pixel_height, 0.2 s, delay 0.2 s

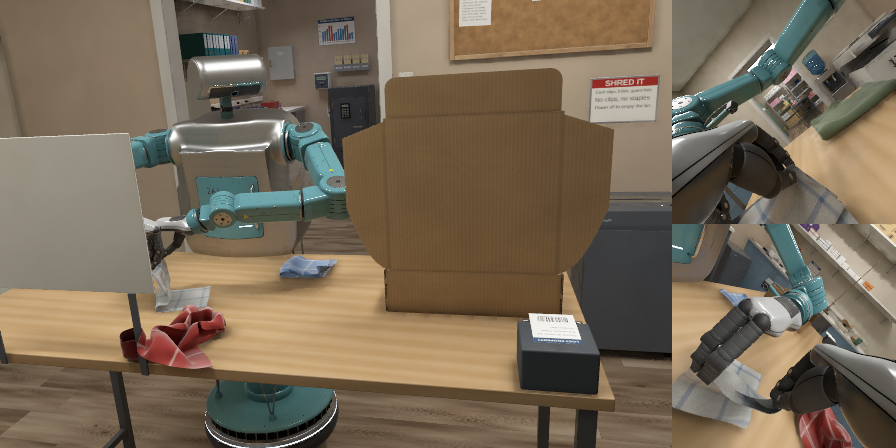R -461 413 1255, 9 100 -1, 99 -9 -8, 0, tips 13 43 125, 22 48 125, 4 51 126. L -473 426 1351, -49 87 10, 86 50 -10, 0, tips 15 -42 123, 21 -56 125, 4 -55 125. Base. Camera 536, -2 27 96, 100 7 0

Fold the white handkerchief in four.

R135259132500501510500t504511496i499492497m501495497 L144252119500500500500t500495499i500506498m500502499 B500500500
